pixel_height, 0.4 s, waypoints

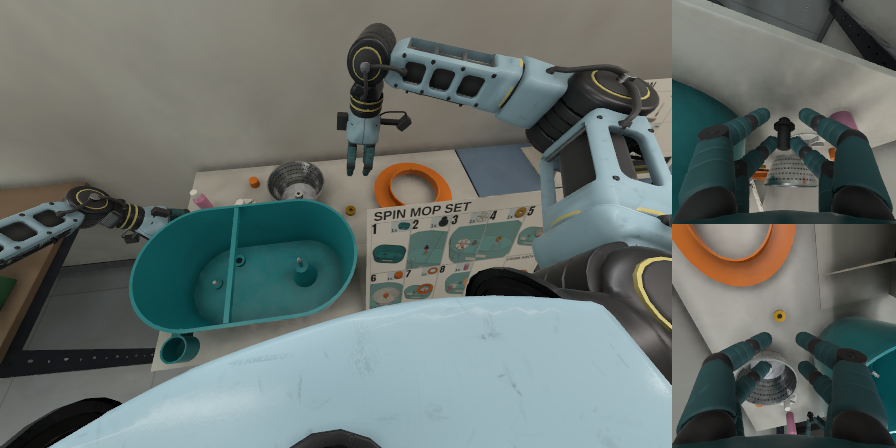R 54 403 381, -1 100 -8, -8 -8 -99, 24, tips 19 -20 131, 19 20 131, -19 24 131, -19 -24 131. L -397 568 284, 47 86 19, -40 2 92, 29, tips 19 23 131, 19 -22 131, -19 -13 133, -19 14 132. Base. Camera 614, 0 88 48, 100 0 0

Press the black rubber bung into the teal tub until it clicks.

R357163211500500500501m500500500r500499500 L197233030500500500499t500499500i500501500m500518493r500482492 B500500500
